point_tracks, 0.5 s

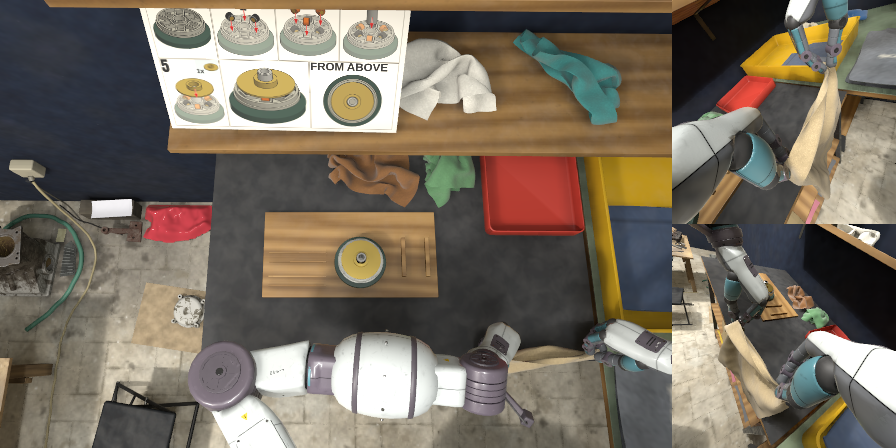R 557 273 1005, -1 42 91, -62 -71 33, 0, tips 25 55 153, 30 75 154, 6 62 154. L 334 290 1057, 0 42 91, -57 75 -34, 0, tips 18 -49 153, 31 -63 155, 6 -59 153. Base. Camera 1209, 0 -26 -97
0: (632.5, 341.5, 0.897)
1: (603.9, 356.8, 1.002)
2: (596.2, 349.1, 1.009)
3: (0.025, 0.055, 0.153)
4: (0.030, 0.075, 0.154)
5: (0.006, 0.062, 0.154)
10: (503.6, 344.1, 0.948)
11: (484.1, 358.1, 1.053)
12: (488.3, 350.5, 1.060)
13: (0.018, -0.049, 0.153)
14: (0.031, -0.063, 0.155)
15: (0.006, -0.059, 0.153)
base: (0.000, 0.000, 0.000)

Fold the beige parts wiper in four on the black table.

0: (621.6, 316.2, 0.930)
1: (594.3, 330.2, 1.039)
2: (587.2, 322.9, 1.045)
3: (0.023, 0.069, 0.147)
4: (0.030, 0.068, 0.151)
5: (0.007, 0.057, 0.151)
10: (498.7, 322.2, 0.976)
11: (479.8, 335.0, 1.085)
12: (483.8, 327.6, 1.091)
13: (0.023, -0.068, 0.146)
14: (0.029, -0.048, 0.149)
15: (0.006, -0.057, 0.152)
